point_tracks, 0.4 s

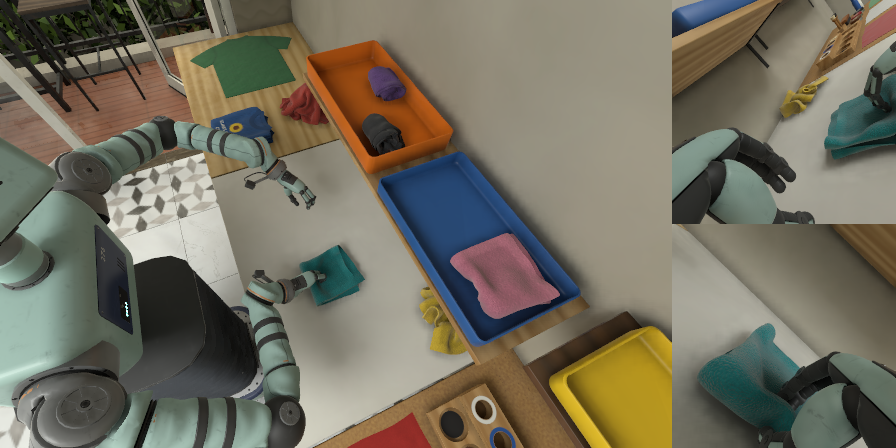R -69 175 938, 24 29 93, 86 -50 -6, 22, tips 14 25 102, 17 58 104, 4 62 104. L -102 -60 956, 20 64 74, -90 -18 40, 29, tips 12 -19 104, 18 -60 106, 3 -60 105. Base. Camera 1696, 1 -51 -86
0: (298.1, 275.8, 0.827)
1: (306.1, 284.7, 0.939)
2: (318.1, 277.8, 0.937)
3: (0.014, 0.025, 0.102)
4: (0.017, 0.058, 0.104)
5: (0.004, 0.062, 0.104)
10: (289.2, 173.7, 0.867)
11: (294.7, 202.1, 0.966)
12: (308.4, 204.5, 0.946)
13: (0.012, -0.019, 0.104)
14: (0.018, -0.060, 0.106)
15: (0.003, -0.060, 0.105)
base: (0.000, 0.000, 0.000)

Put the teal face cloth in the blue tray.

0: (296.3, 277.5, 0.829)
1: (310.8, 282.5, 0.941)
2: (316.3, 279.1, 0.938)
3: (0.015, 0.040, 0.099)
4: (0.017, 0.044, 0.101)
5: (0.004, 0.051, 0.103)
10: (288.9, 173.6, 0.866)
11: (294.5, 202.1, 0.965)
12: (308.2, 204.5, 0.946)
